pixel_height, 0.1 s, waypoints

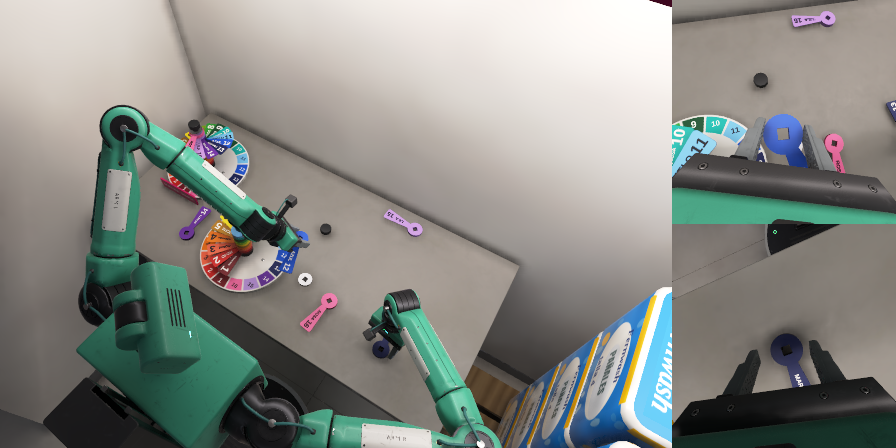R 122 1320 432, -18 97 -18, -72 0 69, 64. L -111 1188 711, 45 84 31, 57 1 -83, 48. Base. Camera 1371, 0 84 54, 100 1 0

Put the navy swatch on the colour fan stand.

R381345051500501500500 L289231198500464500494 B500499500
